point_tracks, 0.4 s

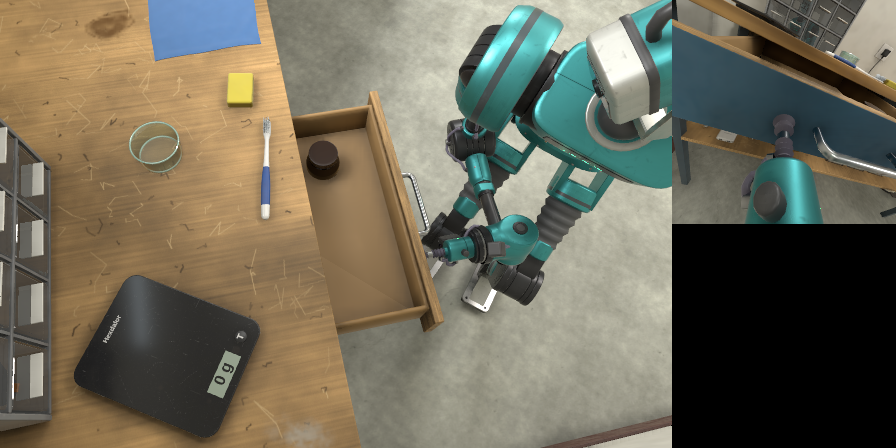R 145 58 873, -98 18 -12, -14 -95 -27, 0. Camera 846, 4 -37 -93
0: (480.9, 243.5, 0.887)
1: (417.6, 261.3, 0.875)
2: (416.5, 250.7, 0.870)

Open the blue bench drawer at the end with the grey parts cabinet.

0: (487.0, 242.2, 0.888)
1: (424.9, 270.4, 0.882)
2: (421.7, 238.8, 0.866)
